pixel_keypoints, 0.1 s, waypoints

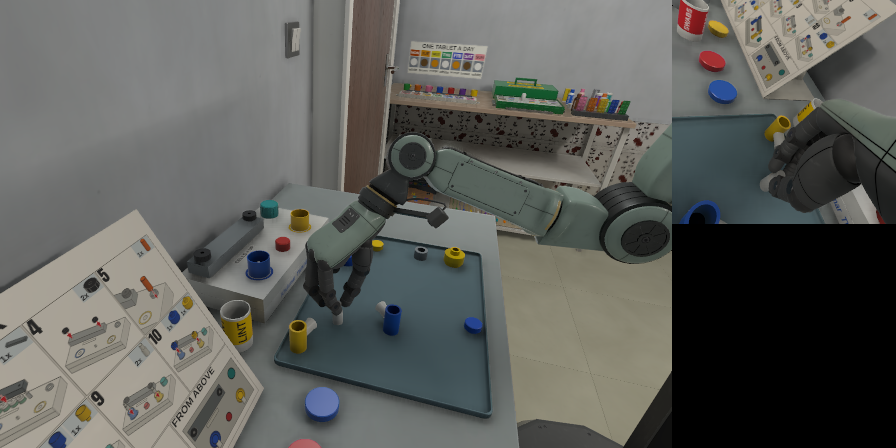R 5 127 673, -4 87 48, -90 18 -40, 4, tips 20 44 148, 31 65 150, 8 67 150, -13 49 76. Base. Camera 1291, 4 -87 -49

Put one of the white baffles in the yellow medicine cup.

R505518498507608497496612500t501507498i499496499m500497499r500500498 B500500500
